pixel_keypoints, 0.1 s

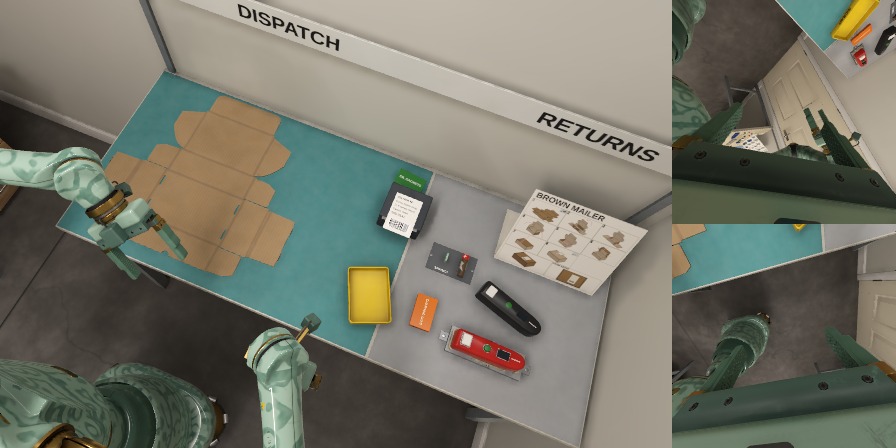R -97 281 900, -5 37 93, 92 37 -10, 110. L -343 74 898, 47 76 45, 88 -34 -34, 110. Base. Camera 1235, 5 -37 -93

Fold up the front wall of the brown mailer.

R445708500 L282458520355489496310558475 B500500500
